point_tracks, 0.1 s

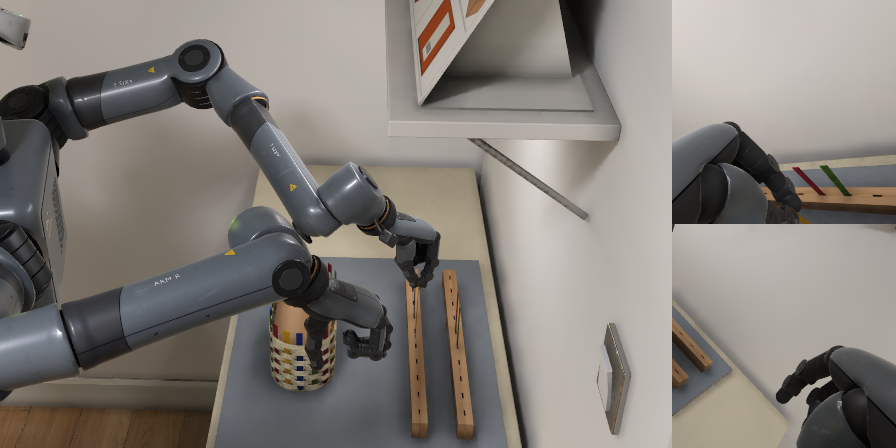R 18 167 1275, 0 84 54, 99 -9 14, 45, tips 17 5 123, 27 88 125, 6 44 74, -13 40 67. L 131 89 1634, 7 85 52, -83 34 -44, 0, tips 16 -43 123, 24 -53 124, 6 -44 70, -13 -40 62. Base. Camera 1134, 0 -84 -54
0: (350.6, 277.9, 1.211)
1: (324.1, 358.0, 1.271)
2: (374.7, 352.6, 1.280)
3: (0.017, 0.005, 0.123)
4: (0.027, 0.088, 0.125)
5: (0.006, 0.044, 0.074)
6: (-0.013, 0.040, 0.067)
10: (414.0, 214.4, 1.572)
11: (411.2, 280.2, 1.630)
12: (421.0, 275.8, 1.639)
13: (0.016, -0.043, 0.123)
14: (0.024, -0.053, 0.124)
15: (0.006, -0.044, 0.070)
16: (-0.013, -0.040, 0.062)
base: (0.000, 0.000, 0.000)

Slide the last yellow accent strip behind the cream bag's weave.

0: (350.1, 277.3, 1.211)
1: (323.8, 357.5, 1.271)
2: (374.2, 352.1, 1.280)
5: (0.006, 0.044, 0.075)
10: (408.7, 178.6, 1.554)
11: (404.8, 246.7, 1.612)
12: (416.5, 244.1, 1.616)
13: (0.019, -0.051, 0.120)
14: (0.023, -0.044, 0.120)
15: (0.006, -0.044, 0.068)
16: (-0.013, -0.040, 0.060)
